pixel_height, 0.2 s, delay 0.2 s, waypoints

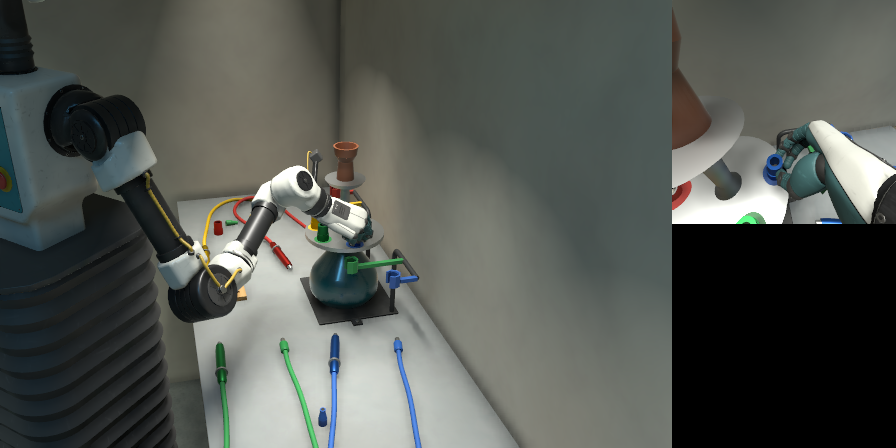R 49 700 1365, 14 84 52, 96 0 -26, 8, tips 11 35 122, 23 62 125, 5 54 121, -9 41 58, -21 40 52. Base. Camera 922, 0 44 90, 100 -1 0

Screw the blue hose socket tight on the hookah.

R352232223500559500492t506522492i498489496m500496499r500500500l500500500
